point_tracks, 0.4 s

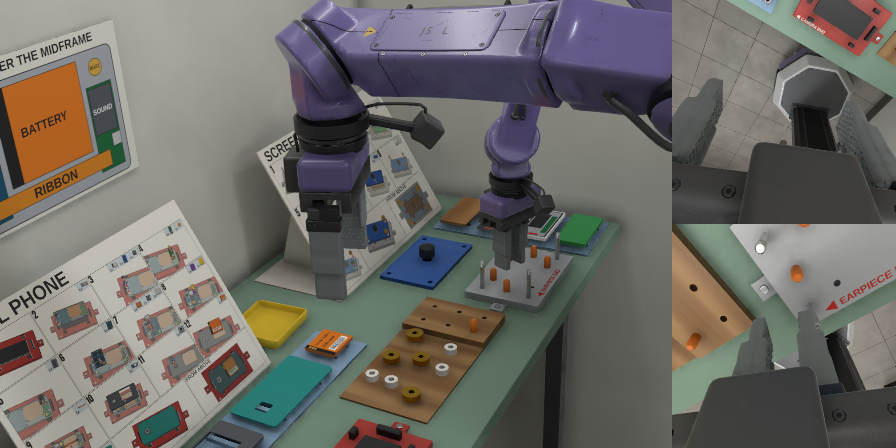R 290 56 1485, 7 90 44, 81 -31 50, 24. L 6 36 878, 7 90 43, 21 -43 88, 94. Base. Camera 803, -7 -90 -43
0: (509.7, 191.0, 1.432)
1: (499.5, 260.9, 1.474)
2: (518.0, 252.3, 1.496)
10: (332.6, 145.0, 0.826)
11: (352.9, 233.6, 0.928)
12: (328.9, 288.0, 0.828)
base: (0.000, 0.000, 0.000)

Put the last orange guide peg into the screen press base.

0: (475.4, 228.1, 1.364)
1: (464.3, 299.9, 1.407)
2: (486.4, 291.7, 1.425)
10: (332.8, 144.7, 0.826)
11: (353.0, 233.2, 0.928)
12: (329.1, 287.7, 0.828)
